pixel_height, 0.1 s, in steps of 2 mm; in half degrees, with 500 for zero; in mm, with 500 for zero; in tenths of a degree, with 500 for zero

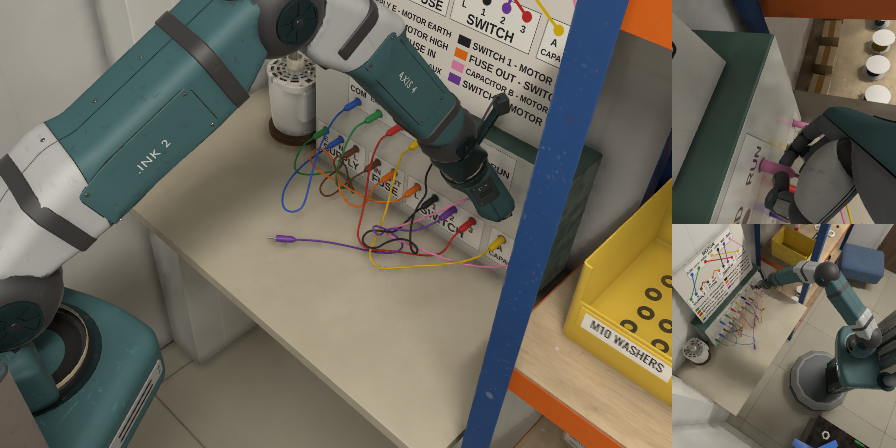R 241 740 845, 11 59 80, 54 64 -55, 0, tips 18 36 106, 19 57 108, 6 44 64. Base. Camera 1717, 1 70 72, 100 -1 0

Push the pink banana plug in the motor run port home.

R488185490501499499501t502516490i504482487m500501499 B500500500
